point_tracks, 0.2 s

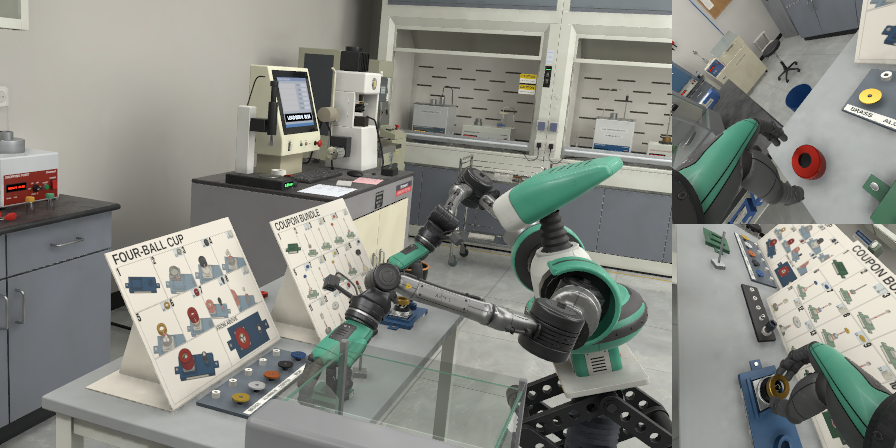R 164 182 1862, -8 98 20, -93 0 -37, 31, tips 15 22 124, 24 68 126, 6 68 125, -10 43 56, -22 42 51. L -15 294 1248, -6 98 19, 69 -10 72, 72, tips 15 -3 125, 24 -90 126, 6 -90 126, -10 -40 66, -22 -39 60. Base. Camera 612, 7 -98 -20
0: (405.5, 249.3, 1.838)
1: (409.9, 295.5, 1.871)
2: (391.6, 296.3, 1.852)
3: (0.015, 0.022, 0.124)
4: (0.024, 0.068, 0.126)
5: (0.006, 0.068, 0.125)
6: (-0.010, 0.043, 0.056)
7: (-0.022, 0.042, 0.051)
10: (330.2, 330.3, 1.224)
11: (344.5, 391.4, 1.281)
12: (306.4, 406.1, 1.214)
13: (0.015, -0.003, 0.125)
14: (0.024, -0.090, 0.126)
15: (0.006, -0.090, 0.126)
16: (-0.010, -0.040, 0.066)
17: (-0.022, -0.039, 0.060)
base: (0.000, 0.000, 0.000)

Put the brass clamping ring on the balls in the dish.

0: (405.5, 251.5, 1.838)
1: (407.1, 297.8, 1.868)
2: (394.1, 298.3, 1.855)
3: (0.016, 0.035, 0.122)
4: (0.023, 0.059, 0.124)
5: (0.006, 0.063, 0.124)
7: (-0.022, 0.042, 0.050)
10: (330.4, 330.2, 1.224)
11: (344.8, 391.3, 1.281)
12: (306.5, 406.1, 1.214)
14: (0.023, -0.090, 0.125)
17: (-0.021, -0.039, 0.059)
